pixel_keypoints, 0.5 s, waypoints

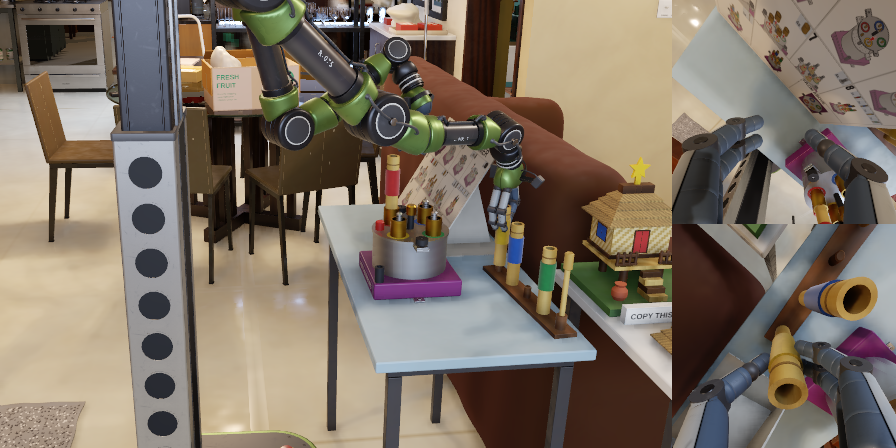R 392 -3 1814, -5 95 30, -59 22 -78, 24, tips 0 -21 144, 12 20 146, -12 19 147. L 198 -200 1998, -1 94 35, 76 24 -60, 45, tips 0 32 146, 12 -30 147, -12 -31 147. Base. Camera 1501, 1 -94 -34

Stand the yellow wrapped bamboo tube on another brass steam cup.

R653360472650435470644439476t500515494i500487495m500486495 L578314500587386499564380501t500500500i500500500m500499500 B500500500
